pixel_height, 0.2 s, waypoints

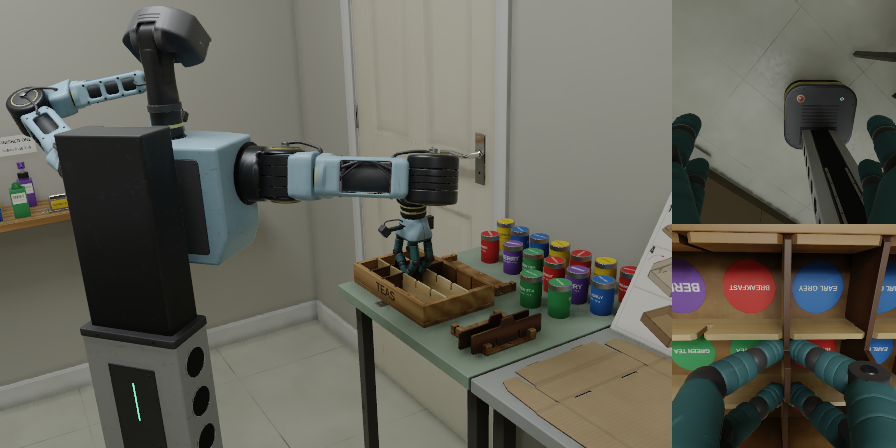R 143 597 1436, -2 100 3, -48 -4 88, 0, tips 19 -6 130, 19 10 131, -19 9 131, -19 -7 131. L -439 356 1630, 0 100 0, 93 0 -37, 112, tips 19 66 131, 19 -66 131, -19 -66 131, -19 66 131. Base. Camera 649, -2 31 95, 100 7 0

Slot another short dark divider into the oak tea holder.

R413268052500500500508t500495500i500505500m500505500r500495500 L171165293 B500500500
